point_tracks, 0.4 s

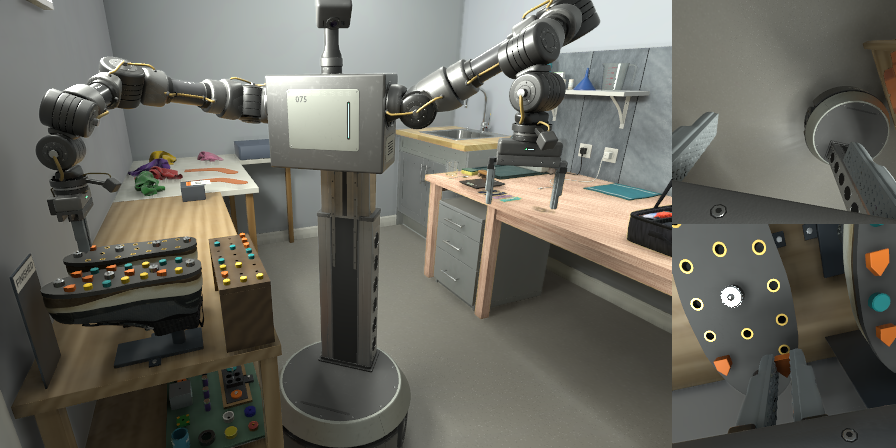R -558 45 901, 1 94 34, 35 31 -88, 12. L 376 -49 825, 1 94 34, -95 -10 31, 110. Base. Camera 569, -1 -94 -34
0: (71.1, 191.1, 0.861)
1: (85.2, 240.9, 0.916)
2: (82.3, 246.0, 0.887)
10: (528.8, 139.3, 0.784)
11: (485.9, 196.3, 0.845)
12: (555.4, 201.6, 0.805)
base: (0.000, 0.000, 0.000)

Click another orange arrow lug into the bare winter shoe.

0: (72.0, 193.5, 0.863)
1: (85.3, 244.0, 0.912)
2: (83.6, 247.2, 0.894)
10: (528.9, 139.3, 0.784)
11: (486.0, 196.3, 0.845)
12: (555.5, 201.6, 0.805)
